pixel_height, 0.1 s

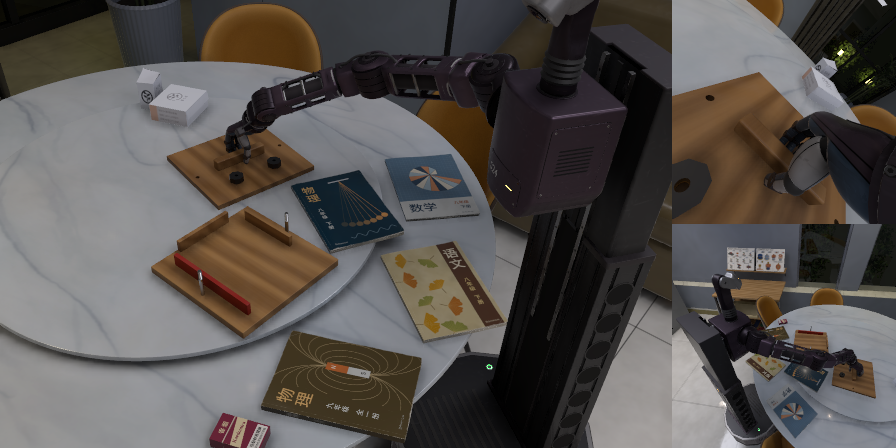R -229 991 1482, -2 100 -4, -71 1 70, 39, tips 13 13 104, 18 65 105, 4 64 105, -11 62 102, -24 64 92. Base. Camera 1020, 1 63 77, 100 -2 0

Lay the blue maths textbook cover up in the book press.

R238155030500500500499t500501500i499499500m500500500r500502500l501503500 B500500500
